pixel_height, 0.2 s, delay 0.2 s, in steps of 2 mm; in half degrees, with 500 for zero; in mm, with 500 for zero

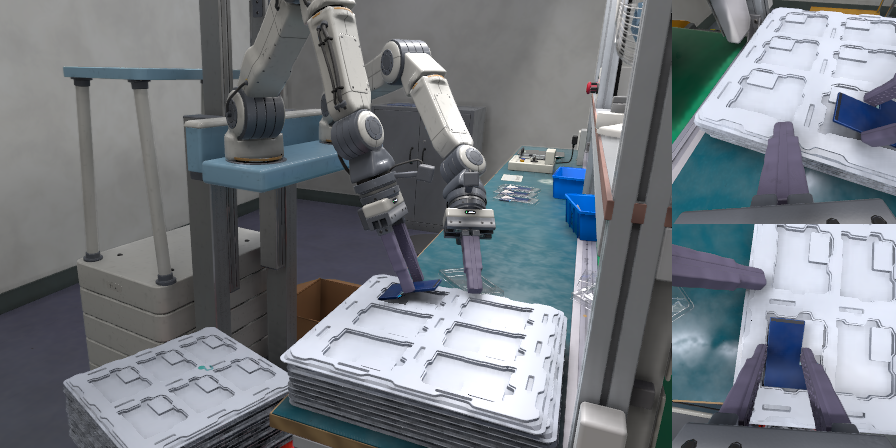R 127 319 782, 38 91 -19, -42 -2 -91, 40. L 228 327 784, -4 64 -76, -100 0 6, 0. Camera 1153, 1 28 96, 100 -2 0

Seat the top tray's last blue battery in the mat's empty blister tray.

R415278418500500500494 L472290407503500500500
